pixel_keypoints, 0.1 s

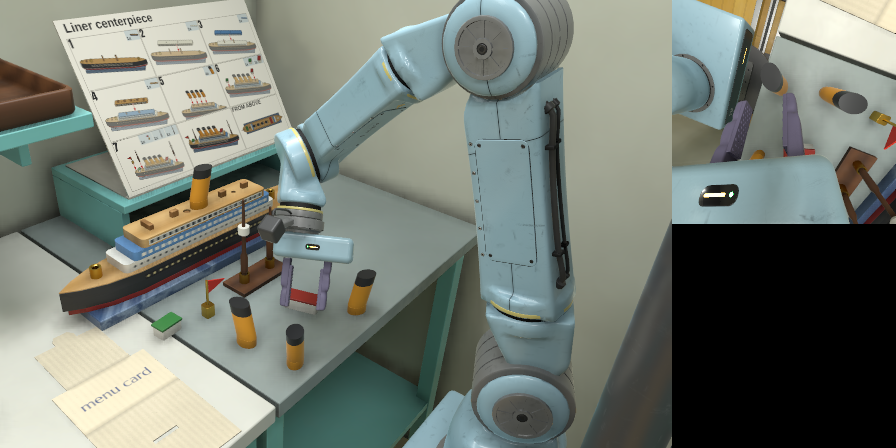R -62 98 783, -11 99 -7, -99 -11 7, 37. Camera 571, 6 -87 -49

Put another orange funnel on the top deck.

R463484499473619499432612499
